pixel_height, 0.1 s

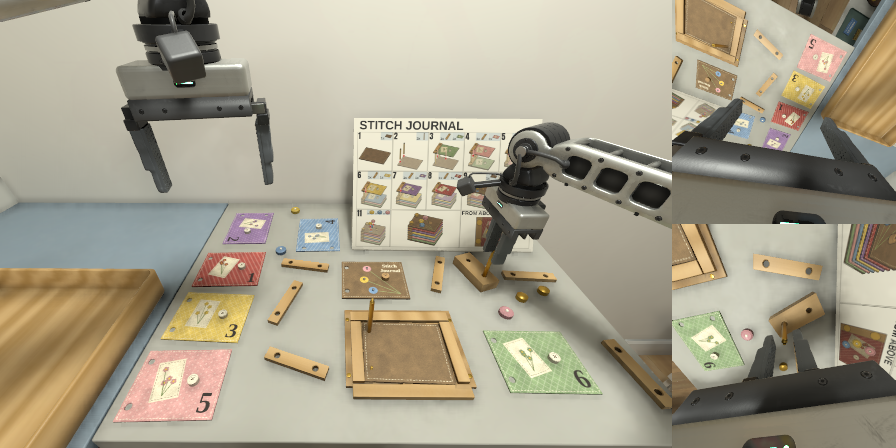R 302 367 423, 0 100 0, -2 0 100, 26. L -143 157 318, 0 100 0, -99 0 -17, 110. Base. Head -10 36. Camera 453, 0 58 81, 100 0 0

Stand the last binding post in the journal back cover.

R491256072500500500500 B500500500
